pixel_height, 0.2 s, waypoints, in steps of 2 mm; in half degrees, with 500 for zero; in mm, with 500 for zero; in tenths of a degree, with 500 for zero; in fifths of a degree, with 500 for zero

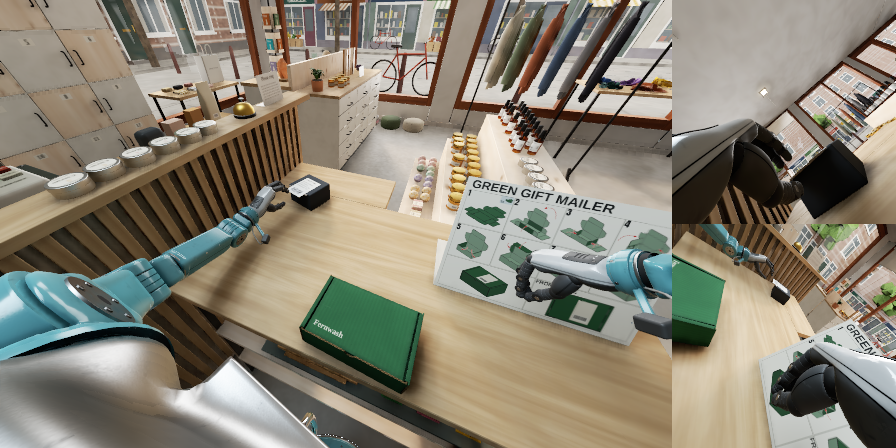R 371 392 231, -1 100 0, -40 0 92, 0, tips 14 42 124, 21 52 125, 4 50 125. L -186 465 655, 41 50 76, -23 87 -44, 31, tips 15 -23 125, 21 -70 125, 4 -70 125. Base. Head 33 42. Camera 1368, 0 67 74, 100 0 0

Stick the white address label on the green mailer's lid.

R526293488500499500501t500501498i500499500m500499500 L292192450500502500499t500500500i500501499m500500499 B499500500 E500500
